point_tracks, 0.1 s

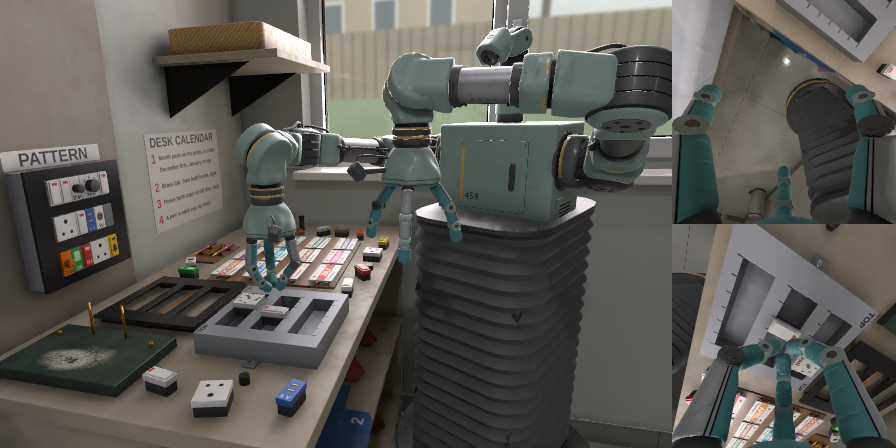R -115 107 794, 3 97 24, -96 -4 27, 9, tips 0 -13 146, 10 6 147, -11 6 147. L 121 24 706, 3 97 24, -70 -15 69, 142, tips 0 82 147, 71 -41 147, -71 -41 147. Base. Camera 398, -3 -97 -24
0: (267.8, 217.6, 0.765)
1: (279.3, 282.0, 0.790)
2: (264.9, 280.8, 0.798)
3: (0.000, -0.013, 0.146)
4: (0.010, 0.006, 0.147)
5: (-0.011, 0.006, 0.147)
10: (410.2, 163.9, 0.676)
11: (371.3, 229.7, 0.762)
12: (453.7, 247.6, 0.649)
13: (0.000, 0.082, 0.147)
14: (0.071, -0.041, 0.147)
15: (-0.071, -0.041, 0.147)
base: (0.000, 0.000, 0.000)

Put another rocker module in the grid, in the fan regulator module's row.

0: (267.4, 216.3, 0.763)
1: (280.0, 280.9, 0.788)
2: (263.9, 279.6, 0.797)
3: (0.000, -0.014, 0.147)
4: (0.012, 0.007, 0.147)
5: (-0.012, 0.007, 0.147)
10: (409.9, 164.3, 0.676)
11: (371.1, 230.0, 0.762)
12: (453.5, 247.9, 0.649)
